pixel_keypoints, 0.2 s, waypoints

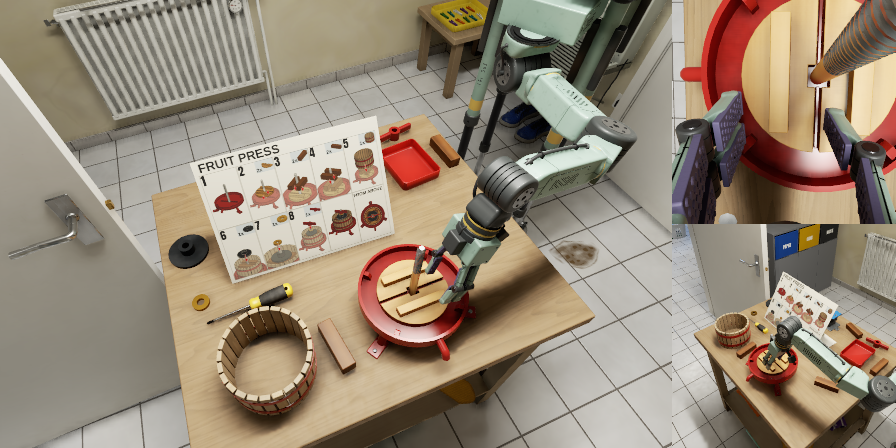R 211 113 813, -26 72 64, -38 -69 62, 61. Base. Camera 857, -4 -60 -80

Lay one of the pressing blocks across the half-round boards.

R639494521626583518600536519 B500500500
